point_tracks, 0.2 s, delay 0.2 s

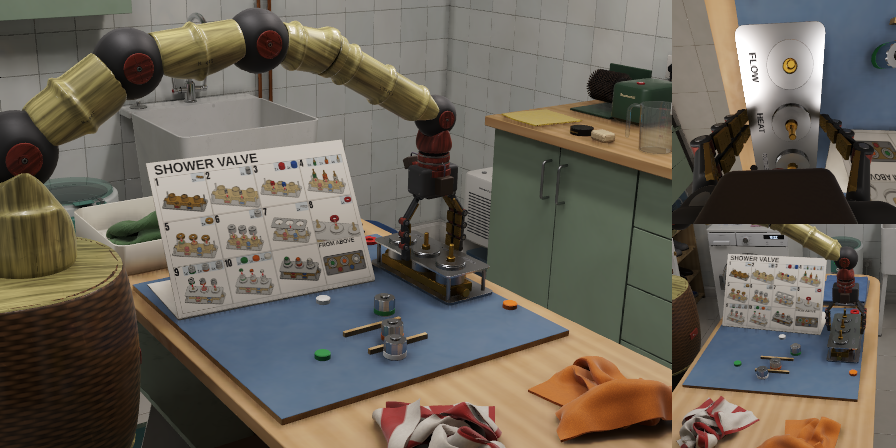R 193 52 1951, 0 95 33, -85 17 -50, 109. Base. Camera 755, 1 -95 -32
0: (431.4, 192.2, 1.912)
1: (454.2, 242.6, 1.984)
2: (403.7, 254.4, 1.919)
base: (0.000, 0.000, 0.000)

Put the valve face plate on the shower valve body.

0: (431.3, 193.7, 1.913)
1: (457.0, 243.4, 1.989)
2: (400.5, 256.5, 1.916)
